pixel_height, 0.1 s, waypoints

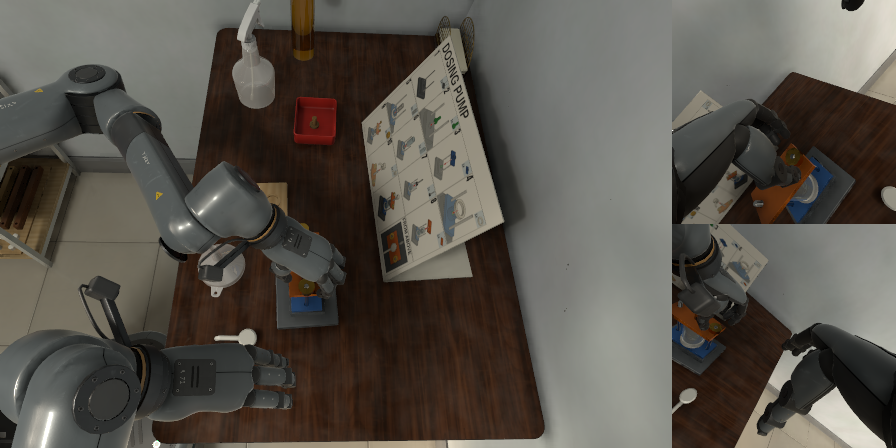R -93 560 68, 6 100 -1, 99 -6 9, 96, tips 17 -13 122, 29 103 124, 6 107 125, -18 107 121. L -15 659 226, -1 100 1, -97 -1 25, 44, tips 17 -17 124, 26 -77 125, 6 -77 124, -15 -77 121. Camera 844, 5 89 45, 100 -5 0

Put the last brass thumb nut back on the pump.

R235375284500500500500t500500500i500503499m500500500r500500500 L304269214500501500501t500500500i500500499m500500500r500500500
